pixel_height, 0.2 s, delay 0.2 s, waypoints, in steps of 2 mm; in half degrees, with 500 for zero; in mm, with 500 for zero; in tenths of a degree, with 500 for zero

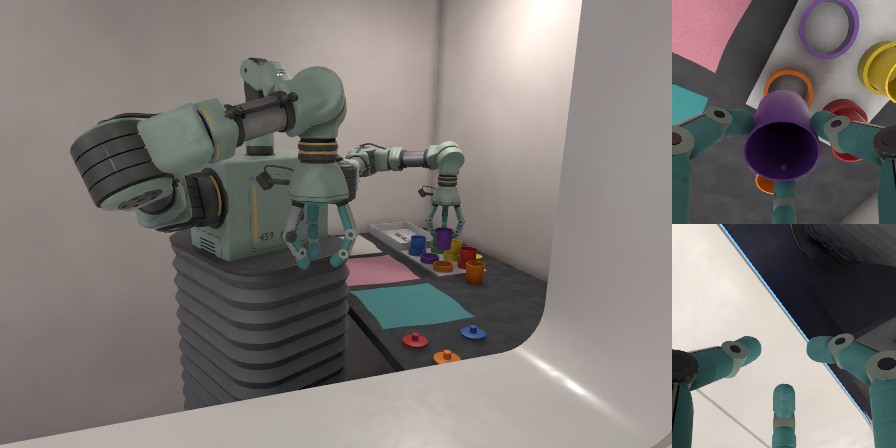R -27 226 701, 0 100 0, 74 0 67, 39, tips 0 -28 146, 24 14 146, -24 14 146. L 346 379 1433, 0 100 -1, 21 1 98, 48, tips 0 30 146, 29 -17 146, -28 -16 146. Base. Camera 1396, 0 24 97, 100 -1 0

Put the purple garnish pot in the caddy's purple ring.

R318255585500500500500t500500500i500500500m500500500 L432230499500500500485t500492497i490506497m509505497 B500500500
